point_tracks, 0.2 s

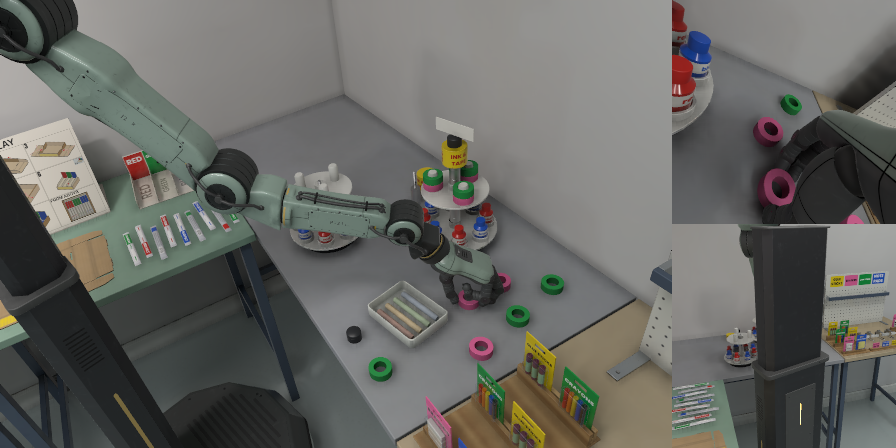R 286 156 1151, 14 77 62, 99 -6 -15, 38, tips 20 27 148, 30 85 150, 8 84 149, -13 48 78. Base. Camera 893, -14 -77 -62
0: (468.6, 254.4, 1.077)
1: (454.0, 296.1, 1.156)
2: (481.8, 295.1, 1.147)
3: (0.020, 0.027, 0.148)
4: (0.030, 0.085, 0.150)
5: (0.008, 0.084, 0.149)
6: (-0.013, 0.048, 0.078)
base: (0.000, 0.000, 0.000)

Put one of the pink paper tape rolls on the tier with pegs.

0: (468.3, 251.3, 1.073)
1: (457.5, 293.3, 1.150)
2: (477.8, 292.5, 1.144)
3: (0.020, 0.045, 0.145)
4: (0.029, 0.075, 0.148)
5: (0.007, 0.075, 0.146)
6: (-0.013, 0.048, 0.075)
